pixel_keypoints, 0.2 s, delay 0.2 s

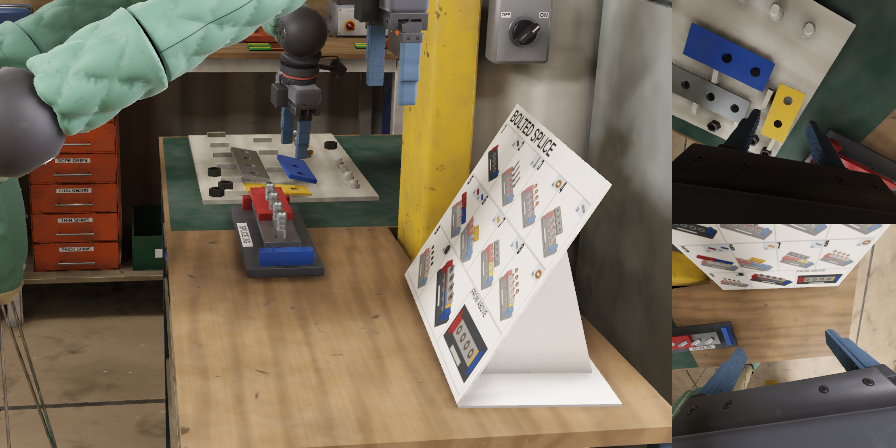R 66 -168 1351, -3 95 30, 28 30 -91, 110. L -76 -144 2021, -8 90 42, 38 42 -82, 64. Camera 581, 3 -95 -30

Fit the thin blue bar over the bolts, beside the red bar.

R558144500537277500571307500 L469278515475384518446360511
